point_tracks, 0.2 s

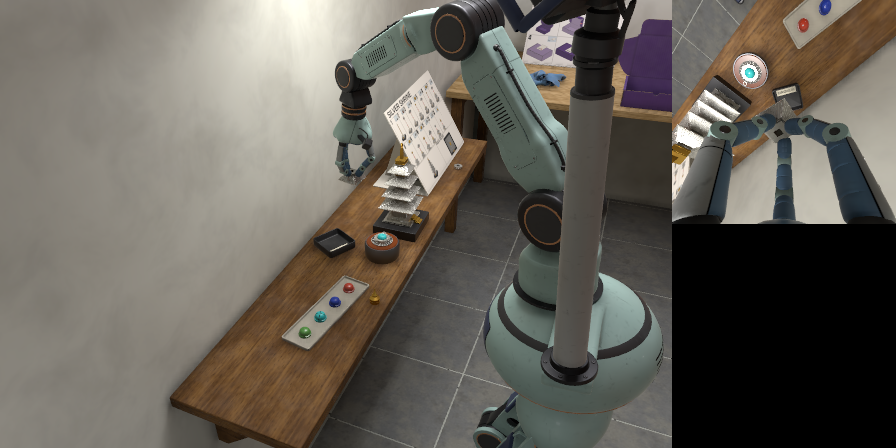R 37 -135 1488, -3 83 55, -99 -12 12, 18, tips 0 -20 147, 9 4 142, -18 11 146. Base. Camera 961, -5 -84 -54
0: (352.0, 125.9, 1.422)
1: (357.0, 170.5, 1.486)
2: (342.3, 168.9, 1.491)
3: (0.000, -0.020, 0.147)
4: (0.009, 0.004, 0.142)
5: (-0.018, 0.011, 0.146)
base: (0.000, 0.000, 0.000)

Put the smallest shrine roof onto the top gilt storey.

0: (363.0, 111.4, 1.446)
1: (365.0, 155.5, 1.511)
2: (356.1, 154.8, 1.513)
3: (0.000, -0.012, 0.143)
4: (0.007, 0.003, 0.141)
5: (-0.011, 0.002, 0.142)
